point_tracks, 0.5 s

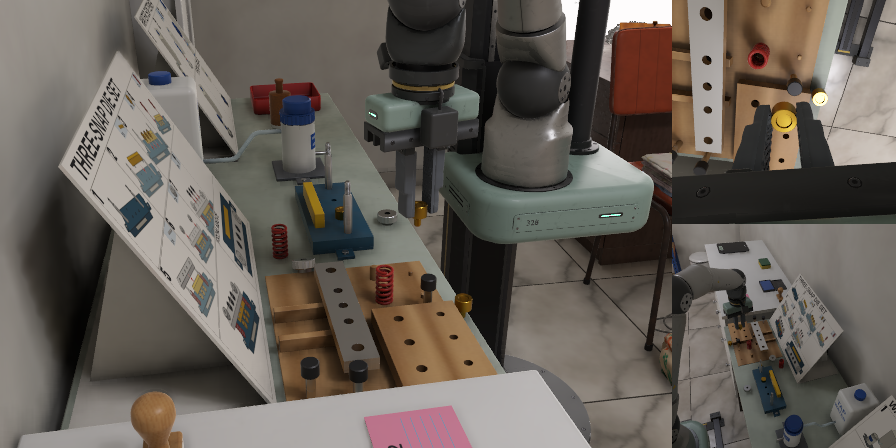R 90 -23 762, 1 90 43, 91 -19 36, 18. Camera 421, -1 -90 -43
0: (421.7, 93.6, 0.710)
1: (401.8, 204.7, 0.755)
2: (432.6, 198.5, 0.769)

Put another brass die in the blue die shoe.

0: (374.9, 67.7, 0.813)
1: (366.3, 165.4, 0.862)
2: (381.6, 163.3, 0.867)
